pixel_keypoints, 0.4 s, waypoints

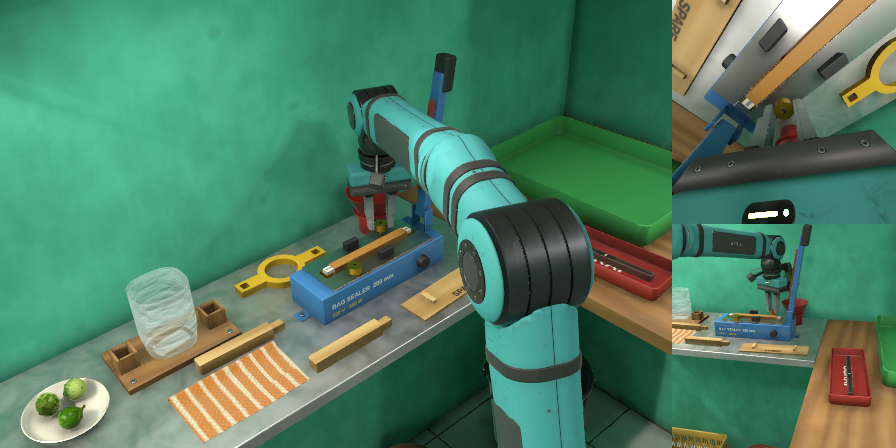R 84 -5 1360, 7 84 53, -98 14 -10, 26. Camera 1656, -7 -84 -53

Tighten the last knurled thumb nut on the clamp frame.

R541411499558488505528500495
